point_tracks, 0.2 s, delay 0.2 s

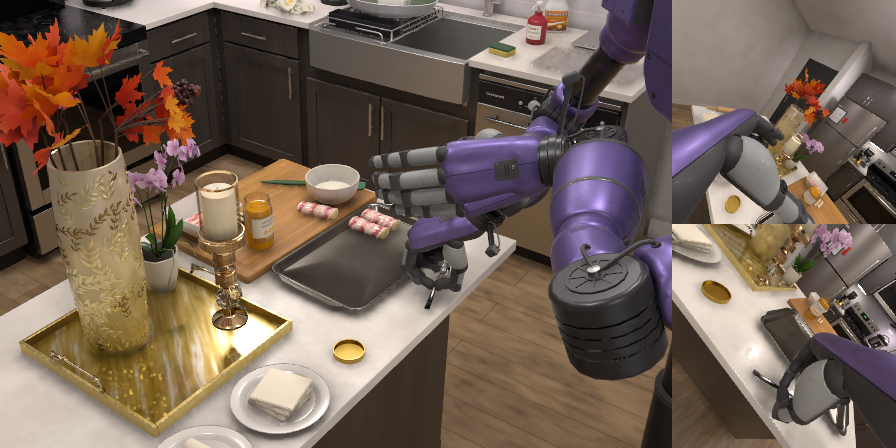R 235 148 1935, 7 77 63, -92 -19 33, 0, tips 30 70 195, 32 95 197, 11 76 122, -17 71 109, -37 69 98. L 166 -129 1539, -49 -10 87, 86 -26 45, 168, tips 26 18 216, 37 -182 218, 7 -183 219, -22 -184 213, -49 -181 180. Camera 1149, -1 -86 -52
0: (434.3, 247.5, 1.859)
1: (438.1, 286.5, 1.931)
2: (429.9, 284.7, 1.938)
3: (0.030, 0.070, 0.195)
4: (0.032, 0.095, 0.197)
5: (0.011, 0.076, 0.122)
6: (-0.017, 0.071, 0.109)
7: (-0.037, 0.069, 0.098)
10: (462.7, 157.1, 1.435)
11: (462.4, 144.0, 1.581)
12: (381.8, 166.3, 1.497)
13: (0.026, 0.018, 0.216)
14: (0.037, -0.182, 0.218)
15: (0.007, -0.183, 0.219)
16: (-0.022, -0.184, 0.213)
17: (-0.049, -0.181, 0.180)

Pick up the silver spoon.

0: (434.4, 241.5, 1.851)
1: (438.3, 280.9, 1.923)
2: (430.1, 279.1, 1.930)
3: (0.030, 0.071, 0.194)
4: (0.031, 0.093, 0.197)
6: (-0.018, 0.071, 0.109)
7: (-0.036, 0.069, 0.098)
10: (462.7, 157.0, 1.435)
11: (462.3, 144.1, 1.582)
12: (381.8, 166.2, 1.497)
